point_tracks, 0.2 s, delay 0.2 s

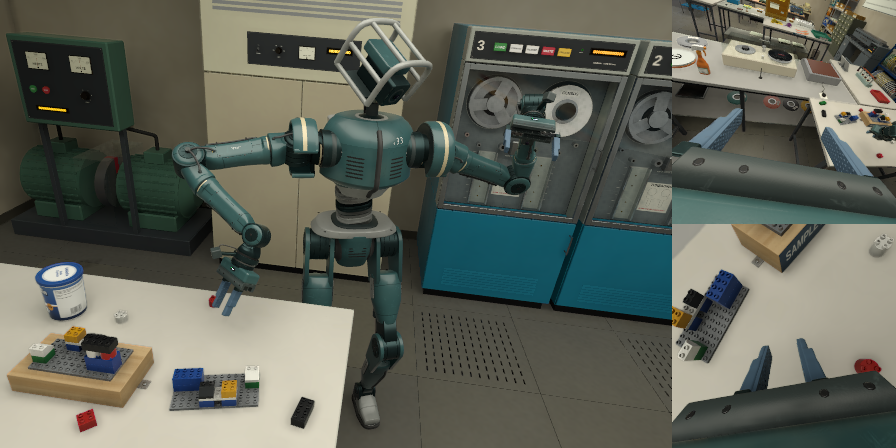R -298 218 1153, -44 90 2, -71 -36 61, 36. L 514 -192 1162, -29 75 -59, -96 -21 20, 110. Base. Camera 818, 7 -89 -44
0: (241.0, 265.0, 1.151)
1: (227.1, 311.3, 1.136)
2: (215.3, 301.1, 1.170)
10: (531.0, 122.4, 1.233)
11: (504.2, 146.0, 1.176)
12: (555.7, 154.8, 1.149)
base: (0.000, 0.000, 0.000)

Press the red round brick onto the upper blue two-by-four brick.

0: (241.7, 256.0, 1.204)
1: (222.8, 297.5, 1.198)
2: (217.3, 286.5, 1.241)
10: (531.0, 122.4, 1.233)
11: (504.2, 146.1, 1.176)
12: (555.8, 154.8, 1.149)
